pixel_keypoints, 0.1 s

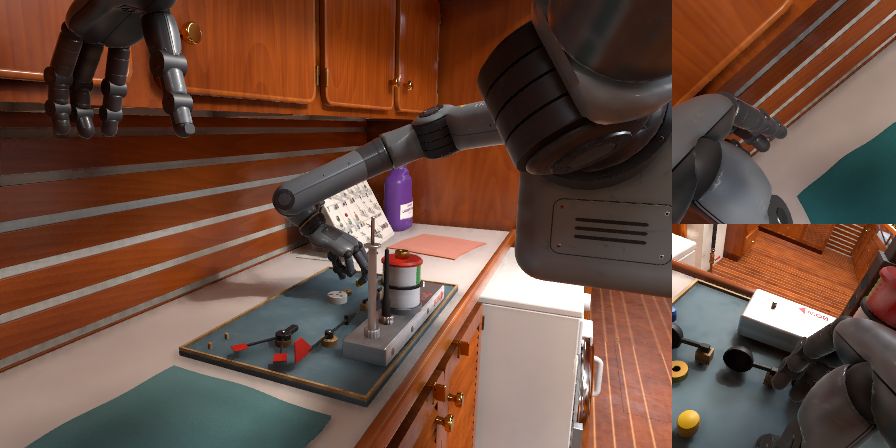R 37 118 1102, 22 89 40, 82 6 -57, 39, tips 17 19 123, 26 74 125, 6 75 124, -13 40 67. L -182 -93 436, 0 98 20, 87 10 -49, 96, tips 17 13 122, 29 -106 123, 6 -107 125, -18 -107 121. Base. Camera 390, -1 -98 -20

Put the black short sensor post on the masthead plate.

R514501549514564545533568553t500500500i500500499m500500500r500500500 L289141500 B500500500
